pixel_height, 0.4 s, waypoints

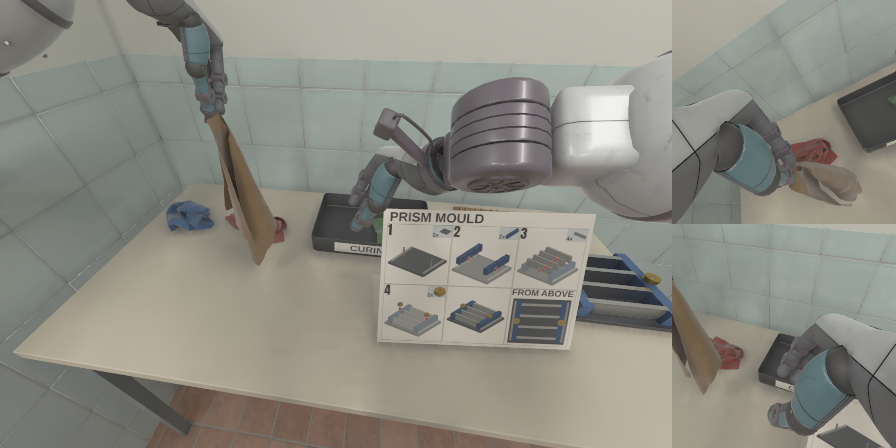R 42 283 374, -46 88 8, 10 -4 99, 40, tips 21 28 153, 30 88 155, 6 88 155. L -223 141 504, -1 99 -13, 0 -13 -99, 0, tips 21 -46 154, 30 -65 155, 6 -61 155. Base. Head 6 40. Camera 588, 0 64 77, 100 0 0

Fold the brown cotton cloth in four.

R339210293499520517500t500500500i500499500m500499500 L209102449505491500501t504470488i498518492m501509495 B500500500
